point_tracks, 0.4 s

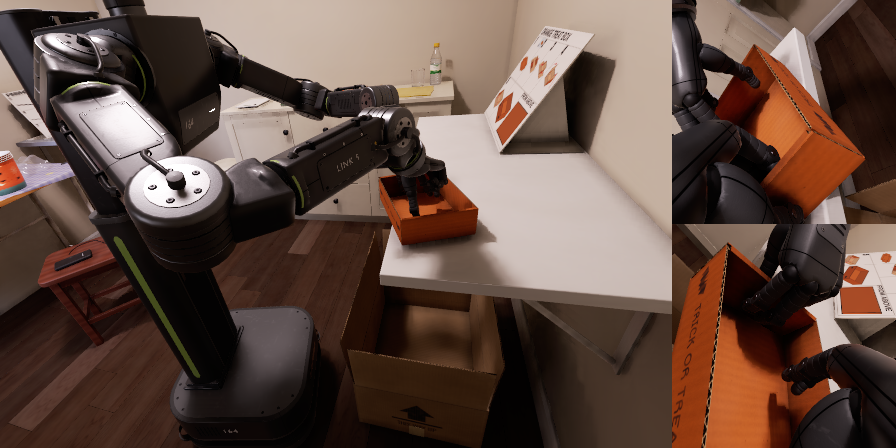R 173 -39 614, 36 85 39, 50 -53 69, 81, tips 16 -7 103, 21 90 104, 7 87 106, -8 34 55, -18 32 50. L 156 -85 726, 34 80 49, -12 -48 87, 0, tips 12 -33 103, 20 -45 104, 5 -46 103, -9 -36 46, -19 -35 43. Base. Camera 1169, -13 -84 -52
0: (408.3, 143.8, 0.566)
1: (416.9, 216.4, 0.579)
2: (432.9, 190.7, 0.648)
3: (0.016, -0.007, 0.103)
4: (0.021, 0.090, 0.104)
5: (0.007, 0.087, 0.106)
6: (-0.008, 0.034, 0.055)
7: (-0.018, 0.032, 0.050)
10: (390.5, 136.1, 0.667)
11: (402.7, 184.0, 0.735)
12: (405.4, 187.3, 0.717)
13: (0.012, -0.033, 0.103)
14: (0.020, -0.045, 0.104)
15: (0.005, -0.046, 0.103)
16: (-0.009, -0.036, 0.046)
17: (-0.019, -0.035, 0.043)
base: (0.000, 0.000, 0.000)

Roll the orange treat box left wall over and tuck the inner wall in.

0: (406.7, 107.8, 0.496)
1: (410.6, 190.1, 0.534)
2: (432.9, 158.1, 0.589)
3: (0.013, -0.011, 0.103)
4: (0.020, 0.090, 0.104)
5: (0.006, 0.089, 0.105)
10: (413.6, 132.5, 0.663)
11: (423.9, 181.9, 0.727)
12: (426.0, 185.4, 0.710)
13: (0.016, -0.057, 0.090)
14: (0.017, -0.034, 0.098)
15: (0.004, -0.035, 0.097)
16: (-0.009, -0.036, 0.047)
17: (-0.018, -0.035, 0.043)
